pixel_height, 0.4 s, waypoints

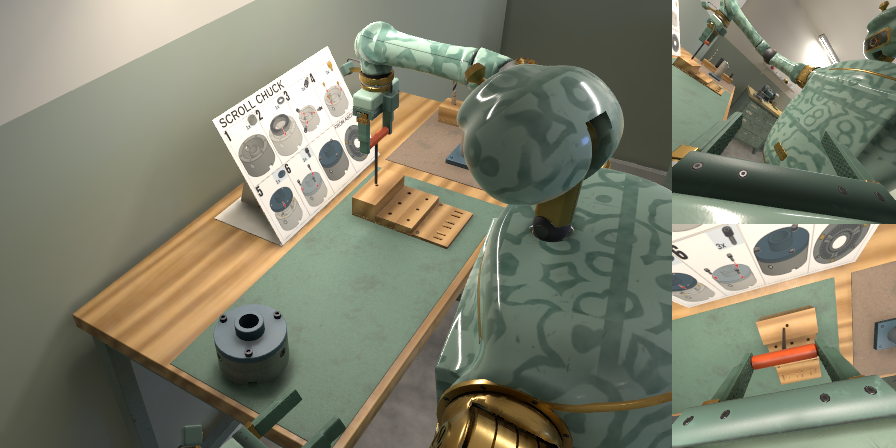R 69 719 1210, 1 100 0, 55 0 83, 83. L -49 723 520, 73 -21 65, 51 -47 -72, 110. Base. Camera 897, -1 62 79, 100 2 0

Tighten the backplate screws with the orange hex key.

R377137174500500500490 L310412175 B500500500
